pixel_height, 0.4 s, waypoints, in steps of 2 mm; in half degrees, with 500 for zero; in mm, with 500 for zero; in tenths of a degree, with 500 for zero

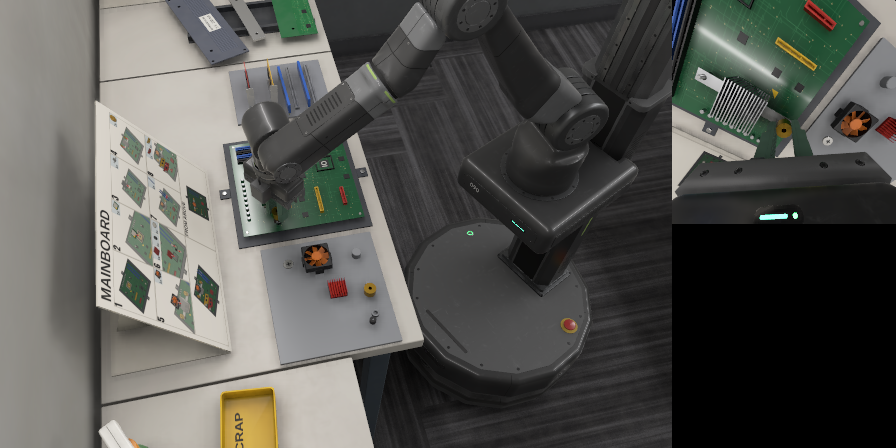R -101 988 728, 0 100 0, 76 0 -65, 20. Base. Camera 1882, 1 82 58, 100 -1 0

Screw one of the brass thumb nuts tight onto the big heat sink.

R276210447500530501490 B500500500
